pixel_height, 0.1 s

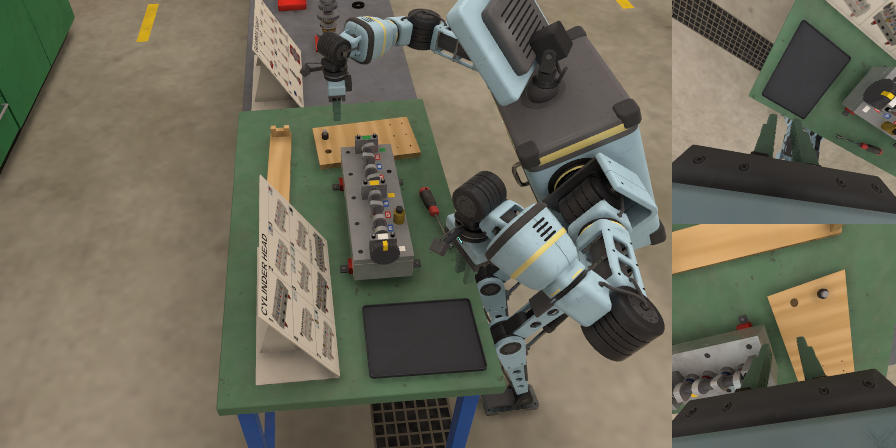R -36 1035 1443, 0 100 0, -7 0 100, 36. L 221 931 749, 0 100 0, -38 0 93, 21. Base. Camera 1229, -3 72 69, 100 4 0

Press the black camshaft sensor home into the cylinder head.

R328107169501500500500 L464271297 B500500500
